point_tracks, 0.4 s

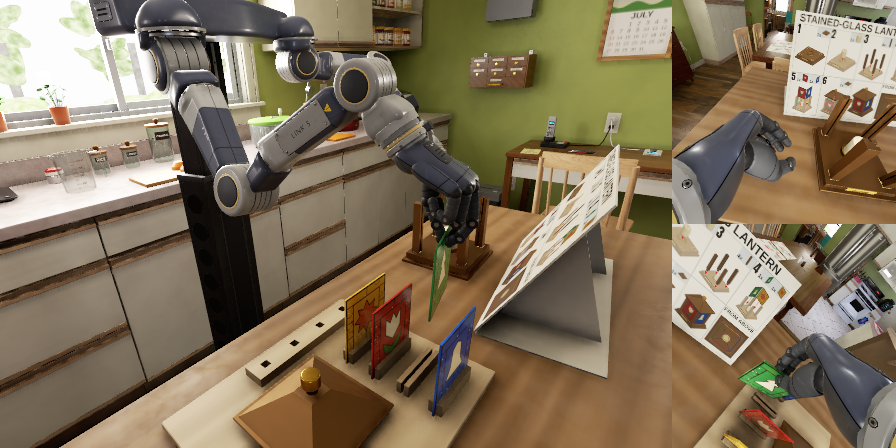R 158 15 532, 6 92 38, 87 14 -47, 0, tips 15 42 124, 24 54 125, 7 54 126, -10 40 62, -19 36 59. L 330 -76 1024, -16 94 -31, -96 -7 27, 16, tips 15 -31 124, 21 -62 126, 4 -62 125, -12 -63 122, -28 -65 109. Base. Camera 439, -5 -92 -39
0: (450.0, 149.9, 0.486)
1: (437.8, 232.4, 0.536)
2: (451.9, 234.5, 0.527)
3: (0.015, 0.042, 0.124)
4: (0.024, 0.054, 0.125)
5: (0.007, 0.054, 0.126)
6: (-0.010, 0.040, 0.062)
7: (-0.019, 0.036, 0.059)
10: (456.8, 157.4, 1.062)
11: (447.6, 195.2, 1.029)
12: (461.2, 195.9, 1.019)
13: (0.015, -0.031, 0.124)
14: (0.021, -0.062, 0.126)
15: (0.004, -0.062, 0.125)
16: (-0.012, -0.063, 0.122)
17: (-0.028, -0.065, 0.109)
base: (0.000, 0.000, 0.000)

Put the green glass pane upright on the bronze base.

0: (464.2, 116.0, 0.531)
1: (452.7, 195.5, 0.579)
2: (466.2, 195.5, 0.574)
3: (0.018, 0.070, 0.111)
4: (0.021, 0.042, 0.120)
5: (0.005, 0.041, 0.119)
7: (-0.019, 0.036, 0.058)
10: (456.8, 157.3, 1.062)
11: (447.6, 195.2, 1.029)
12: (461.1, 195.8, 1.019)
